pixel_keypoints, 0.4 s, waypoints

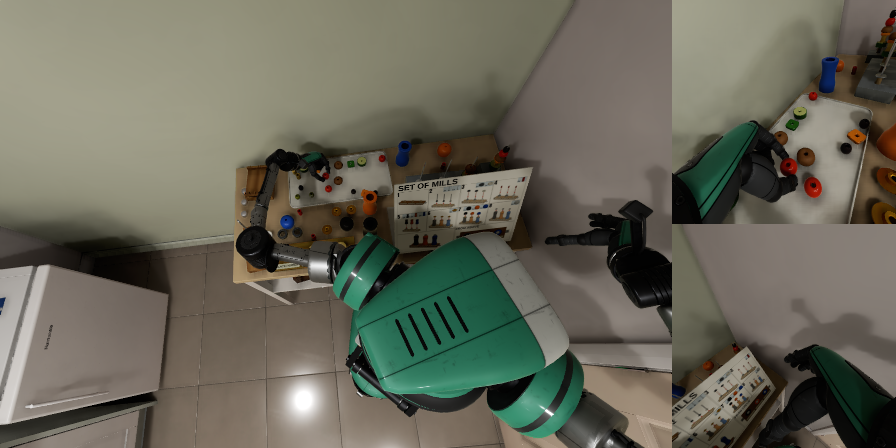R 488 12 628, -24 -10 96, 91 -37 19, 96, tips 15 -12 123, 21 106 124, 4 106 125, -13 107 122, -28 104 102. L -41 -190 1176, 47 54 70, -52 81 -28, 13, tips 15 -25 125, 15 -63 125, 6 -44 69, -9 -41 61, -22 -40 55. Base. Camera 1070, -9 -36 -93

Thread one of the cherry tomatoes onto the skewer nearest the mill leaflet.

R807520500t500500500 L497377468508418467512413464t500494499i500505499m500500500r500500500l500500499 B500500500
